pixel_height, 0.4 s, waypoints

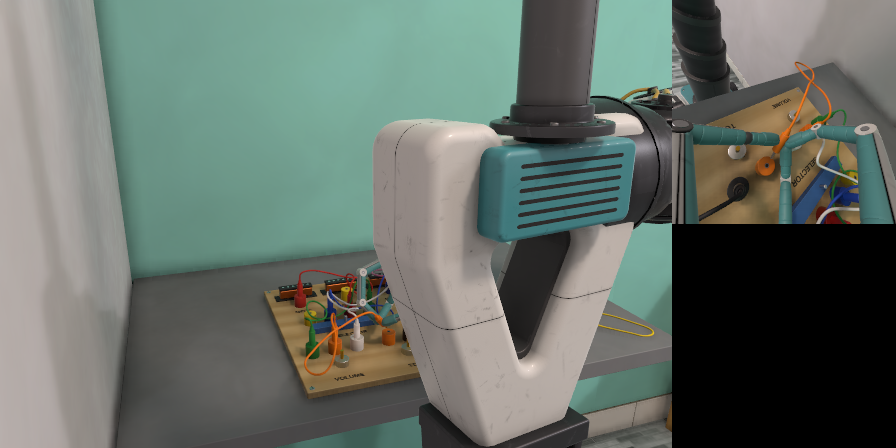R 57 469 816, -50 67 -55, -74 0 67, 5, tips 0 -12 165, 4 5 165, -5 5 165. Base. Camera 516, 0 31 95, 100 1 0

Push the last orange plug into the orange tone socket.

R373339031501500500497t500514492i486489490m513490491 B500500500
